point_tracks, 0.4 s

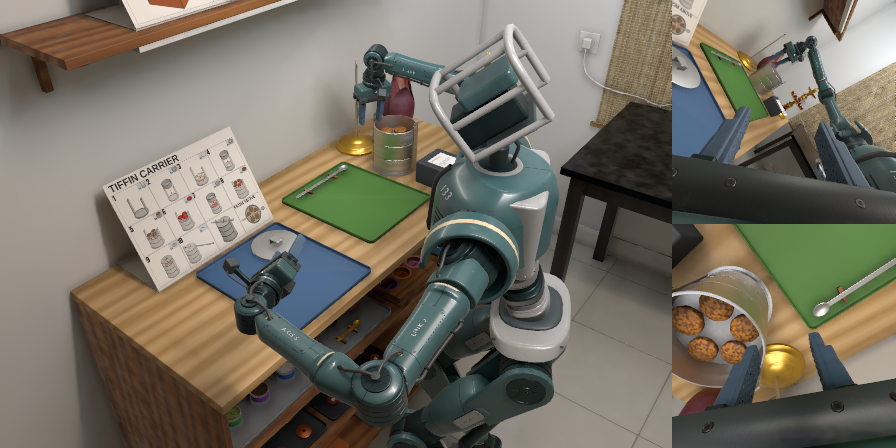R 108 -333 1966, -4 76 65, -89 26 -37, 51. L -101 54 1336, 28 -56 78, 66 -49 -58, 68. Base. Camera 1050, -3 -82 -57
0: (372.5, 83.2, 1.888)
1: (378.9, 115.4, 1.979)
2: (359.5, 119.9, 1.953)
10: (267.6, 283.7, 1.242)
11: (300.7, 238.7, 1.310)
12: (275.7, 257.6, 1.361)
base: (0.000, 0.000, 0.000)

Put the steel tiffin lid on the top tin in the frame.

0: (354.0, 101.6, 1.839)
1: (362.9, 135.5, 1.922)
2: (340.8, 137.7, 1.908)
10: (267.6, 283.7, 1.241)
11: (300.6, 238.7, 1.310)
12: (275.7, 257.6, 1.361)
